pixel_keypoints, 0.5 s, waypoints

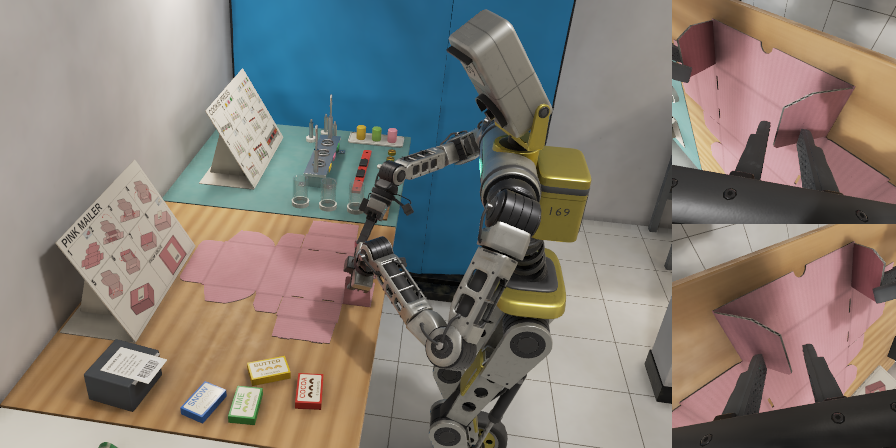R 72 48 1899, -41 91 1, -12 -5 -99, 39. L 44 142 1748, -24 37 90, -15 90 -41, 30. Base. Camera 1099, 3 -85 -52

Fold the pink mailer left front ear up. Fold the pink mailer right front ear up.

R541490495524549491523548496 L531566526517595527519573524 B500500500
